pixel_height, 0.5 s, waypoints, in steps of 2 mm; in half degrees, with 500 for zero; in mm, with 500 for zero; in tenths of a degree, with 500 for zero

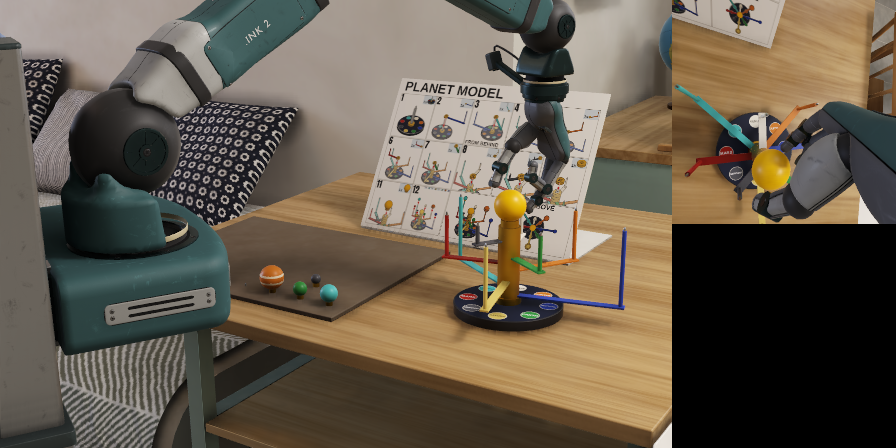R 244 370 1381, -56 80 -23, 74 61 30, 37, tips 16 11 124, 15 83 126, 7 44 74. Base. Camera 1372, -1 29 96, 100 3 0

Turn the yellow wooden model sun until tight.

R509190501500369500501t500500500i500500500m500500500 B500500500
